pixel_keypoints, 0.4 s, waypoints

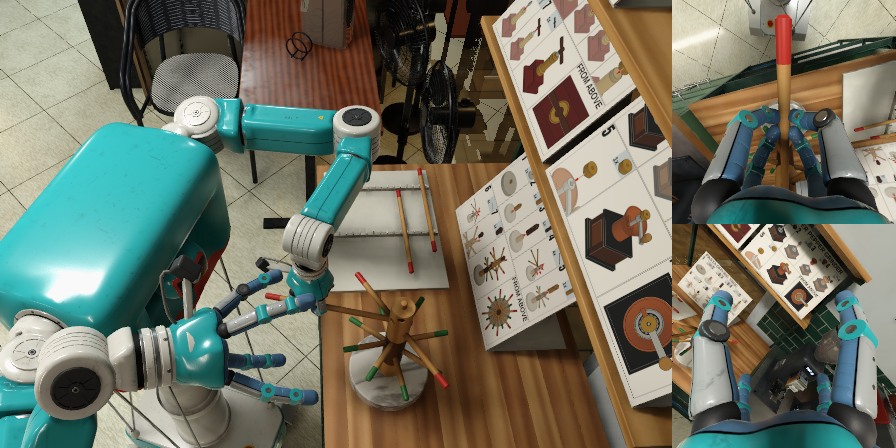R -51 120 618, 91 -9 39, 30 80 -51, 126, tips 0 -73 123, 72 0 123, 0 72 123, -72 0 123. L -48 153 1093, -1 61 80, -54 -67 50, 13, tips 0 14 123, 13 0 123, 0 -13 122, -14 0 122. Base. Camera 2054, 2 -61 -79

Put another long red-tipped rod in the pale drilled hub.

R342691500 L501574495497618493503630499t500484491i478500487m500520488r520502488 B500500500
